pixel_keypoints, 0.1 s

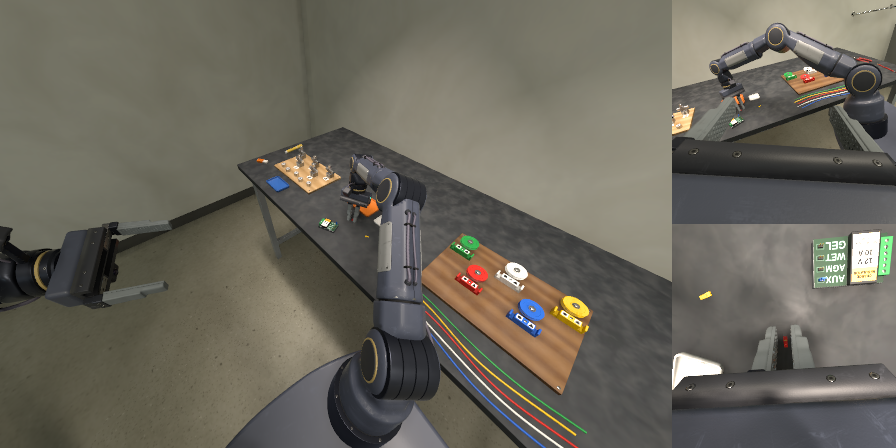R 66 -23 912, -11 84 52, -89 -32 32, 15. L -303 52 387, 93 -14 35, 31 81 -50, 110. Camera 1500, 0 -70 -71

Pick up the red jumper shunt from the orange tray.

R520451503 L232565500322597500327498500
